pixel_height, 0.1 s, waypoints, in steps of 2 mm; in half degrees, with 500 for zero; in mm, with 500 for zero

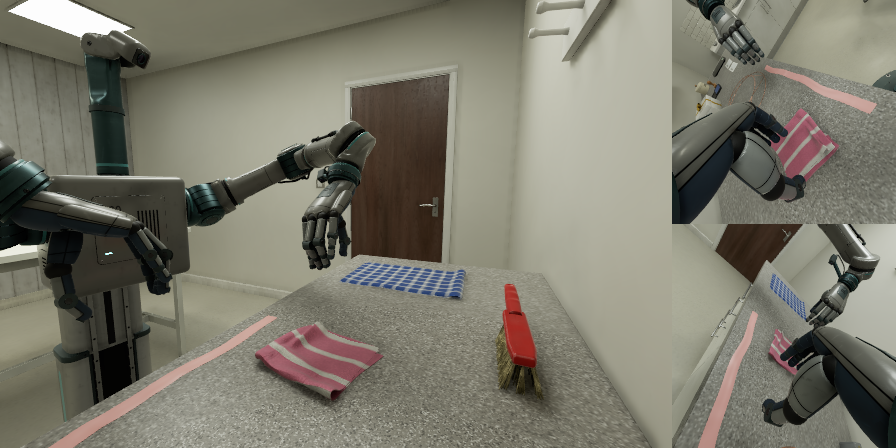R -257 132 354, 19 98 0, 65 -13 75, 60, tips 15 10 122, 21 85 123, 4 85 123, -12 85 120, -28 86 105. L -12 131 553, 18 98 0, 65 -12 75, 60, tips 15 -10 122, 21 -85 123, 4 -85 123, -13 -85 119, -27 -87 105. Camera 1193, 0 13 99, 100 0 0

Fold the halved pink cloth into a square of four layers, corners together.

R121294530501500500501t500500500i500500500m500500500r500500500l500500500 L332258528500500500492t500495500i500507500m500506500r500506500l500505501
